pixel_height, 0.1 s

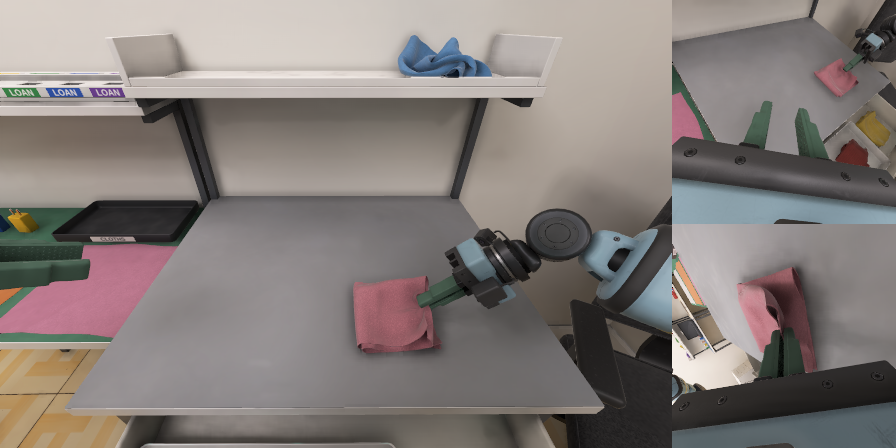R 155 383 304, -73 68 1, 68 73 -1, 3. L -284 205 216, 61 51 61, 71 -1 -70, 30. Base. Head 0 36. Camera 537, 0 59 81, 100 0 0

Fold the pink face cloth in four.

R427301152499500500515 L069259331 E500500
